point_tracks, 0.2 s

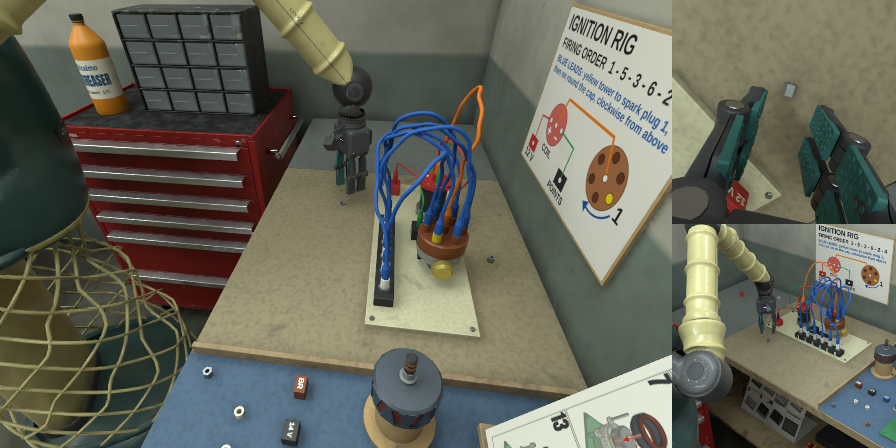R 37 -109 885, 1 80 60, -49 -52 70, 40. Base. Camera 520, -1 -79 -61
0: (350.5, 135.2, 0.814)
1: (355.7, 185.3, 0.865)
2: (343.5, 175.2, 0.906)
base: (0.000, 0.000, 0.000)

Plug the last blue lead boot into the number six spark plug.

0: (350.3, 137.1, 0.816)
1: (355.7, 186.8, 0.868)
2: (343.4, 176.7, 0.909)
